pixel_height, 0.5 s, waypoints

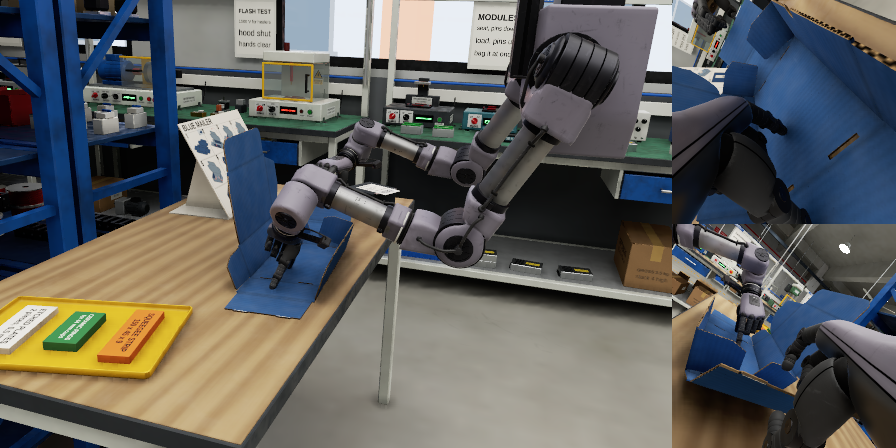R -10 399 1477, -28 85 -45, -45 -53 -72, 28, tips 15 17 109, 24 76 110, 5 44 75, -11 40 66, -27 38 59. L -104 482 1146, -32 94 9, -14 4 -99, 70, tips 15 12 123, 26 -103 125, 5 -43 75, -11 -40 66, -27 -37 59. Base. Camera 498, 1 30 95, 100 -4 0

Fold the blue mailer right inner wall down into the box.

R306189116498521471499t500500500i500500500m500500500r500500500l500499500 L281278002498500499485t503493502i499511502m500500500r500500500l500500500 B500500500
